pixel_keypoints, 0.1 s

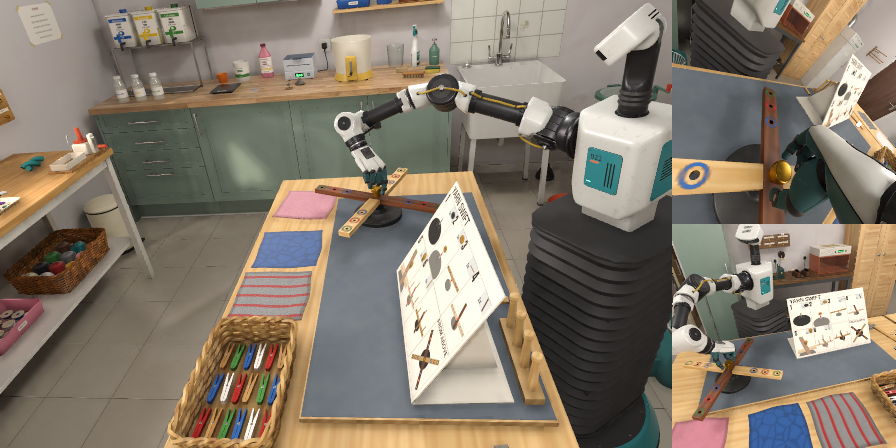R 132 -117 1440, 13 85 51, 56 36 -75, 28, tips 12 17 124, 14 76 126, 7 44 66, -10 42 57, -22 40 53. Base. Camera 770, -10 -85 -51

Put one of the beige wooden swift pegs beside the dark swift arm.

R536393500534440502545449497t502500500i500501500m499500506r500499504l501500504 B500500500
